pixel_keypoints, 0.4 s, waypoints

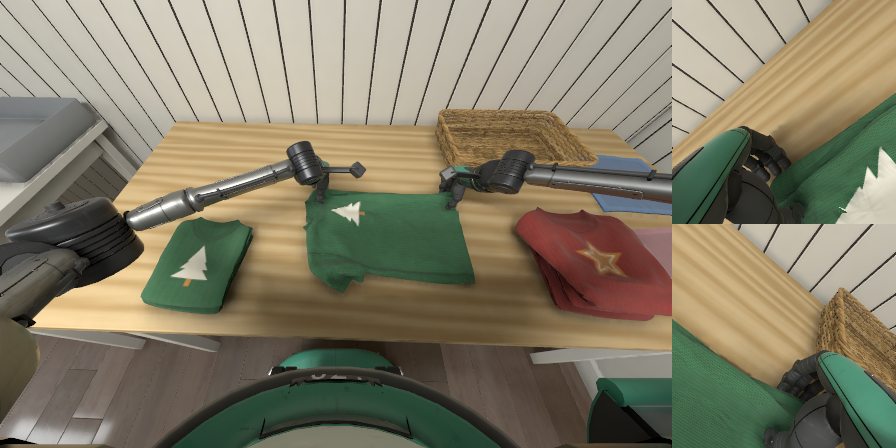R 312 -73 633, 0 56 83, 5 -83 56, 40, tips 15 19 124, 21 74 125, 4 74 125, -13 75 122, -27 76 109. L -39 -88 638, -1 56 83, -6 83 -56, 39, tips 15 -20 124, 21 -74 125, 4 -74 125, -12 -75 121, -27 -77 109. Base. Head 0 49. Camera 498, 0 -57 -82

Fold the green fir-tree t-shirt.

R638390436618459441611431451t500496500i500504500m500504500r500504500l500504500 L482382436483452441486425452t500504500i500497500m500497500r500496500l500496500 B500500500 E500500
